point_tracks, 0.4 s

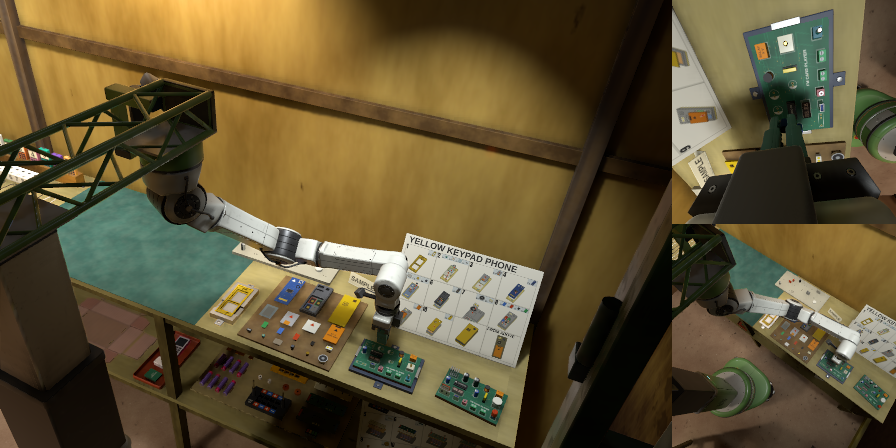R 137 328 1555, -2 78 63, -40 57 -72, 11. Base. Camera 2084, 7 -82 -57
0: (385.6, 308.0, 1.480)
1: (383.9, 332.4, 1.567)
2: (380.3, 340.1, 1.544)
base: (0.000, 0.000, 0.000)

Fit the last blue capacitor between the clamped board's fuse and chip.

0: (396.3, 323.9, 1.483)
1: (393.0, 351.1, 1.559)
2: (390.7, 356.2, 1.543)
